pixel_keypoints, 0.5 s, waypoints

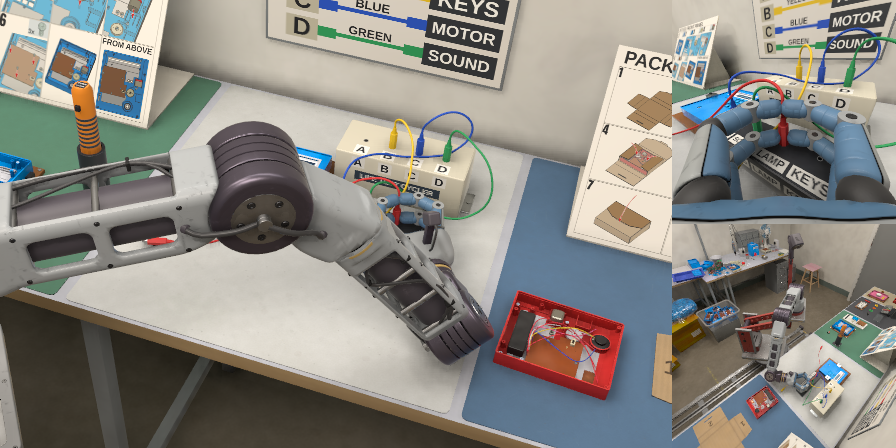R 91 -29 1357, -26 -65 71, 96 -13 23, 0, tips 19 -9 130, 18 5 130, -18 11 130, -18 -12 130. Base. Camera 945, 6 -74 -67

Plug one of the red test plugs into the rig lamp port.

R585553501548473500569470503t499493501i500510501m500505501r500496501 B500500500
